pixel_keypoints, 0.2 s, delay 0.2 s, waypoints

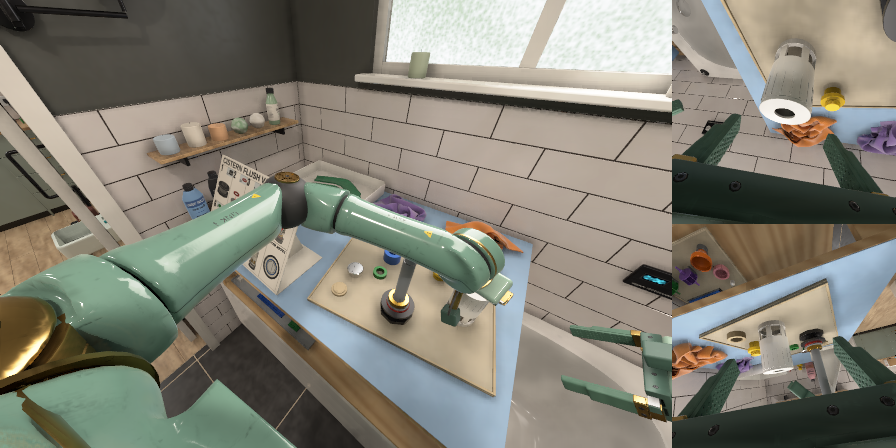R 424 232 394, -54 18 82, -70 44 -56, 110. L 300 123 481, 55 34 76, -59 -48 65, 97. Base. Camera 1444, 0 -78 -63

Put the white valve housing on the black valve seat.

R861736499 L628578564611567548662619556 B500500500
